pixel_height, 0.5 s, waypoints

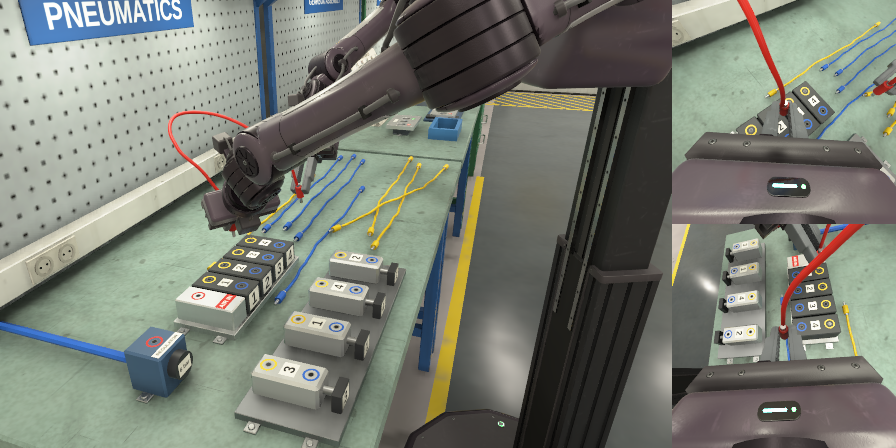R -71 349 893, -17 68 -72, -95 9 31, 12. L -183 364 764, -33 65 68, 87 -6 48, 12. Base. Camera 510, 0 43 90, 100 0 0

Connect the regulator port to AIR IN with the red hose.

R300186161500500500488 L231221145500500500488 B548552617
